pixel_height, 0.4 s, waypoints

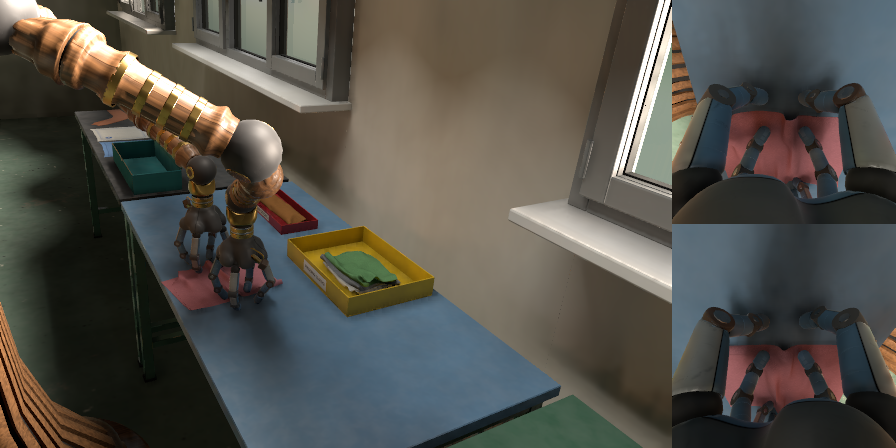R -204 789 1293, -1 100 0, -99 -1 13, 68, tips 0 -42 179, 43 0 179, 0 46 179, -47 -1 179. L -343 788 1478, -1 100 0, 12 0 99, 67, tips 0 42 179, 43 0 179, 1 -45 179, -47 1 179. Base. Camera 808, 2 40 92, 100 -6 0

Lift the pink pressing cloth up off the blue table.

R240294017500500500486t500508500i492500500m499494500r506501500 L204261018500500500485t500492500i492500500m499508500r508499500 B500500500
